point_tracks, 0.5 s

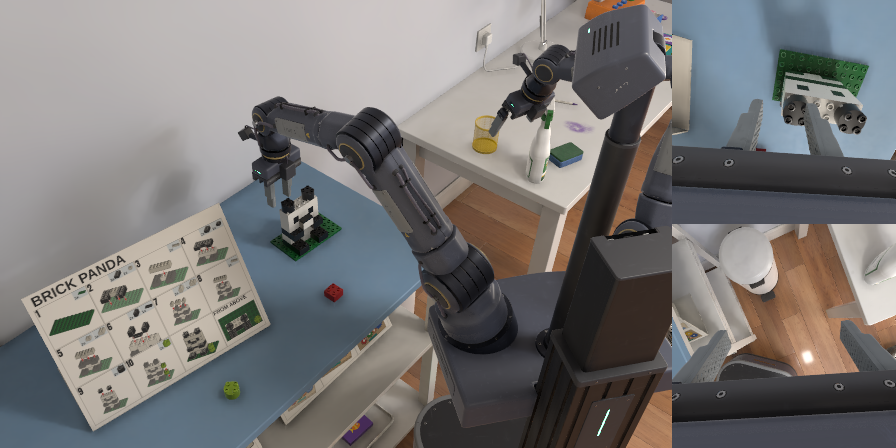R 438 -249 1677, -17 45 88, 87 -35 34, 110. L -133 -65 1582, 0 73 68, 65 -52 55, 41. Base. Camera 1193, -3 -73 -68
0: (532.1, 92.7, 1.571)
1: (491.0, 130.6, 1.654)
2: (531.8, 115.0, 1.699)
10: (275.0, 154.1, 1.500)
11: (287.2, 188.8, 1.599)
12: (269.1, 201.7, 1.565)
base: (0.000, 0.000, 0.000)

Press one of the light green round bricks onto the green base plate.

0: (531.9, 92.8, 1.572)
1: (490.9, 130.7, 1.655)
2: (531.6, 115.0, 1.700)
10: (237.9, 173.7, 1.515)
11: (237.5, 205.8, 1.617)
12: (229.5, 222.7, 1.567)
